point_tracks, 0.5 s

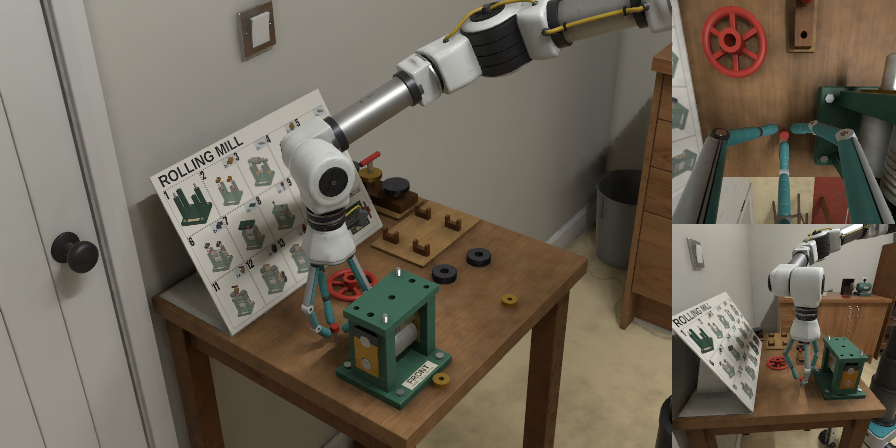R -3 167 1480, 6 84 54, 34 49 -80, 24, tips 0 -18 200, 16 9 199, -16 9 199. Base. Camera 972, -6 -84 -54
0: (328.8, 264.9, 1.416)
1: (328.9, 316.4, 1.498)
2: (337.8, 331.7, 1.462)
3: (0.000, -0.018, 0.200)
4: (0.016, 0.009, 0.199)
5: (-0.016, 0.009, 0.199)
base: (0.000, 0.000, 0.000)

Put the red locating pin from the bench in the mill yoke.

0: (328.2, 264.6, 1.416)
1: (329.4, 318.2, 1.493)
2: (335.9, 329.5, 1.467)
3: (0.000, -0.010, 0.199)
4: (0.012, 0.007, 0.199)
5: (-0.012, 0.007, 0.199)
